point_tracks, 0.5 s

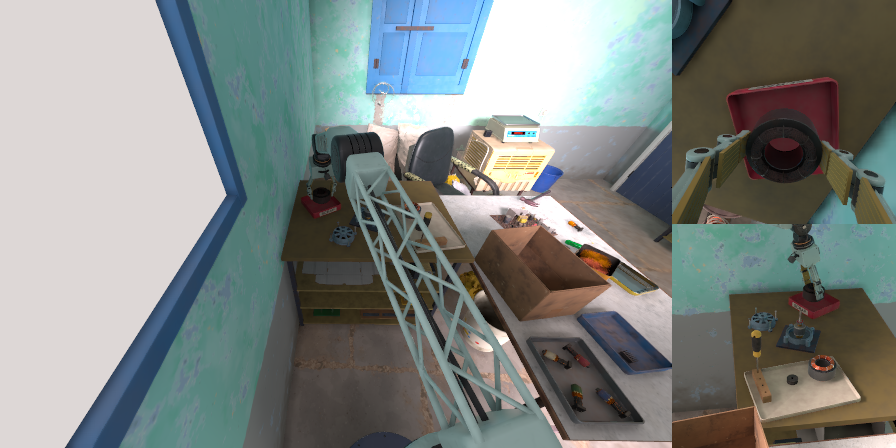R -82 -172 1321, -7 55 83, -97 17 -19, 102. Base. Camera 837, 0 -75 -66
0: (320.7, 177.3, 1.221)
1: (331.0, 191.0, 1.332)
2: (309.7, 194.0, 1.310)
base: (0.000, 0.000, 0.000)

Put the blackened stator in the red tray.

0: (321.1, 184.3, 1.249)
1: (332.7, 196.8, 1.362)
2: (308.5, 200.4, 1.336)
